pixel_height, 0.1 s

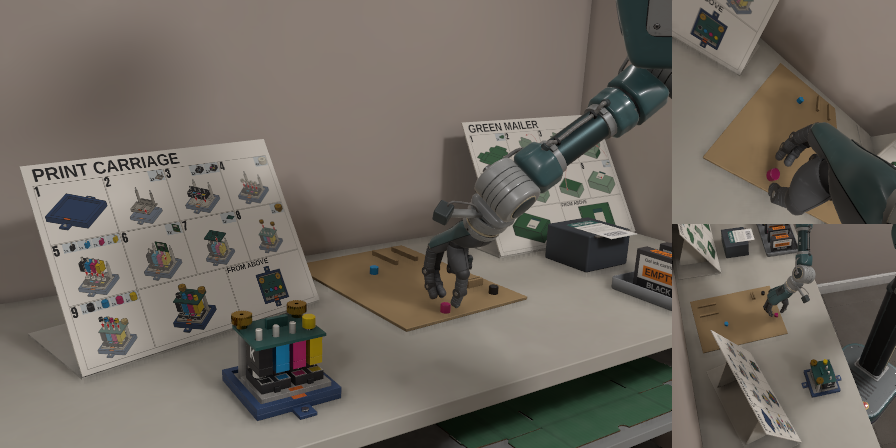R 186 409 1073, 0 100 1, -50 0 87, 30, tips 15 24 124, 24 69 126, 6 69 125, -10 40 66, -22 39 60. Base. Camera 445, 0 26 97, 100 -1 0

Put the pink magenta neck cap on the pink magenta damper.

R446294035500500500496t500499500i500498500m500499500r500500501l501500500 B500500500
